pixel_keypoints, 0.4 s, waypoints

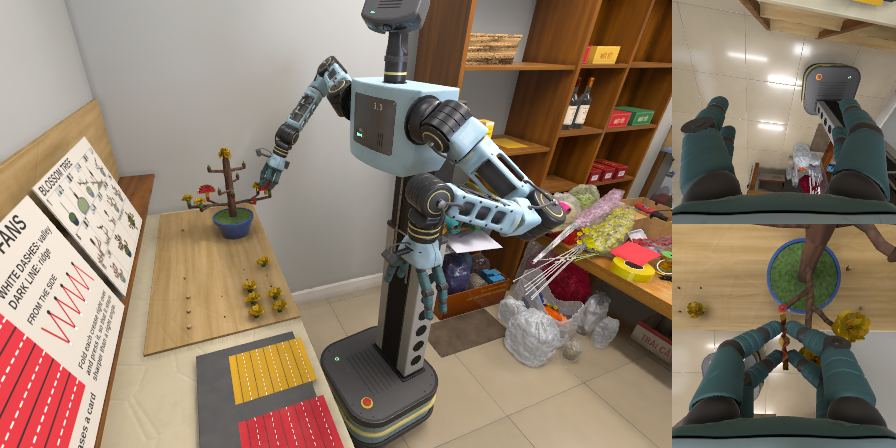R -283 -158 1405, -44 86 26, -38 -44 82, 1, tips 19 -9 131, 19 8 132, -19 10 131, -19 -8 131. L 164 142 732, -2 88 47, -49 -42 77, 112, tips 19 66 131, 19 -66 131, -19 -66 131, -19 66 131. Base. Camera 751, 2 -88 -47

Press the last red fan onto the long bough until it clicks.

R439401497428442501427440495t500513494i500480490m500483492r500518490 L584526500 B500500500
